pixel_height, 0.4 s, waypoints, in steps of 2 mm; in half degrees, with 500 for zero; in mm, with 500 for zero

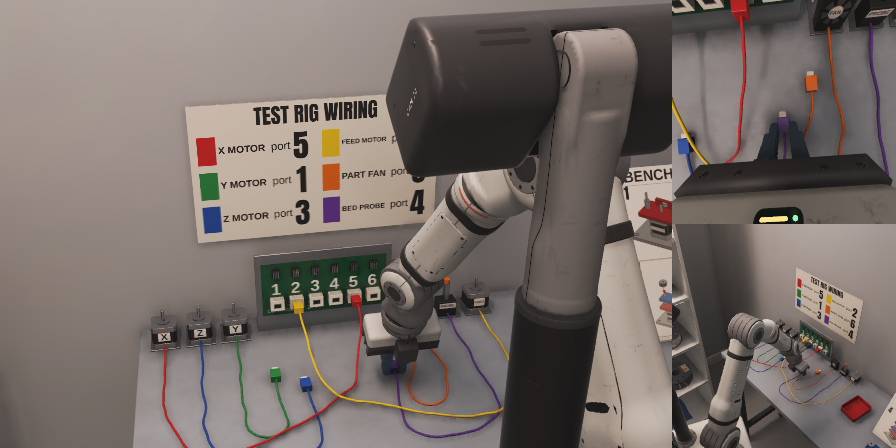R 87 730 1012, -6 92 38, 98 -1 18, 15. Camera 1597, 0 43 90, 100 1 0

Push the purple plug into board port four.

R374323464500500500485
